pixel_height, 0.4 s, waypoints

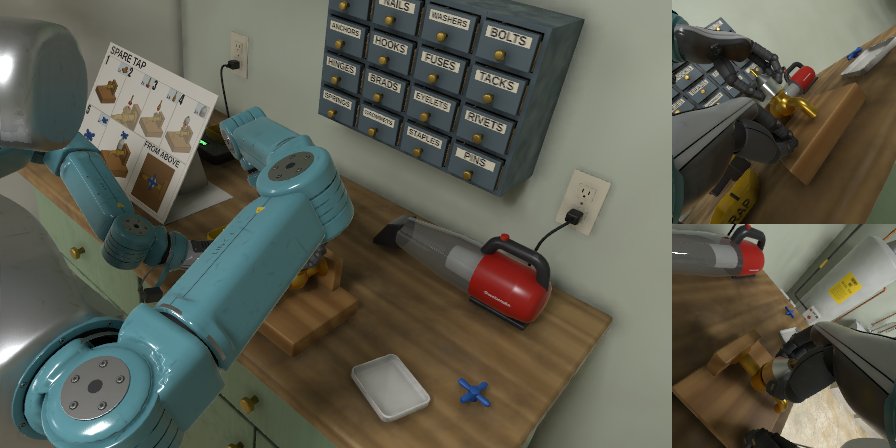R -4 579 783, 0 100 0, 85 0 -53, 32, tips 15 24 124, 24 71 125, 6 71 125. L -91 663 780, 45 87 18, -82 48 -32, 0, tips 15 -49 121, 24 -51 126, 6 -51 125. Base. Camera 713, 6 55 84, 99 -11 0

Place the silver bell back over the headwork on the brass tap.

R297253132500553500487t500499500i500501500m500501500 L243290041500499501500t501491496i497508497m499509496 B499500500
